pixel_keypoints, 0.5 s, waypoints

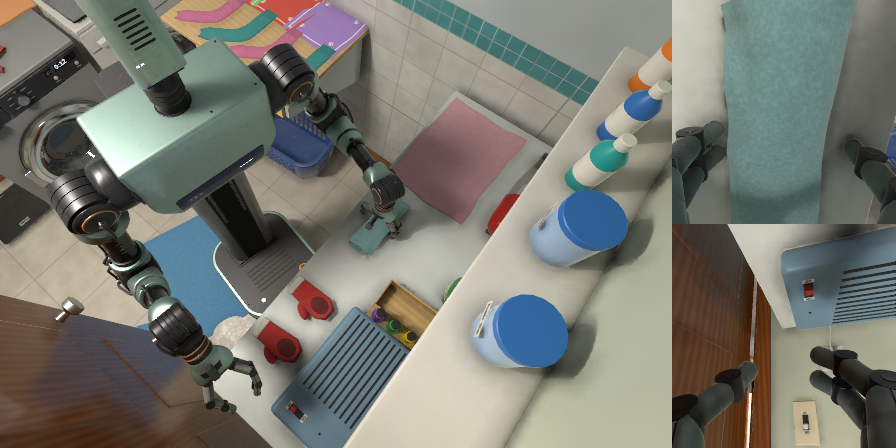R -207 385 857, 49 78 38, 76 -60 24, 45, tips 0 -32 145, 12 31 146, -12 30 146. L 139 -4 1245, 0 37 93, -77 -59 23, 104, tips 0 61 145, 12 -60 146, -12 -60 147. Base. Camera 2033, 0 -37 -93

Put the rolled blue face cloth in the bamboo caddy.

R374704500394773499420740501t500500500i500500500m500501500 L546474500529484497553510503t500482501i500514501m500513501 B500500500
